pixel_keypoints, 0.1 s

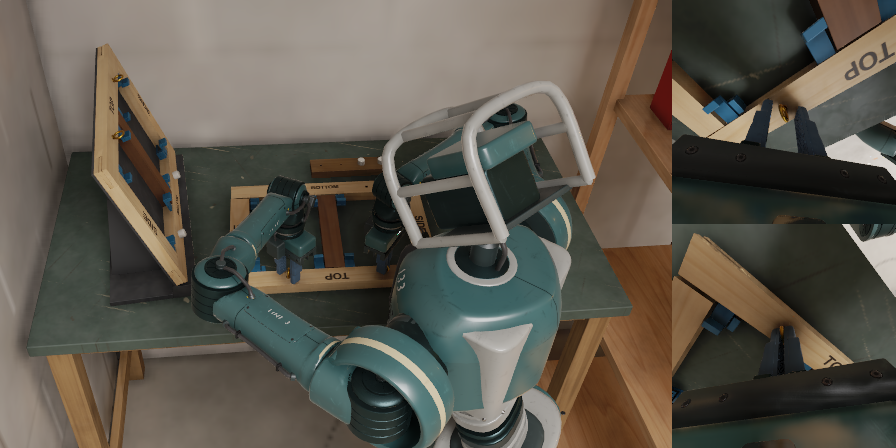R 99 87 1556, -4 74 68, -50 57 -65, 4. L -98 100 1534, -3 74 67, 76 46 -47, 29. Base. Camera 1149, 4 -74 -67

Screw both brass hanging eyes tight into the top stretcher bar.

R551500501552560500540567501 L451506500459578501444563499 B500500500
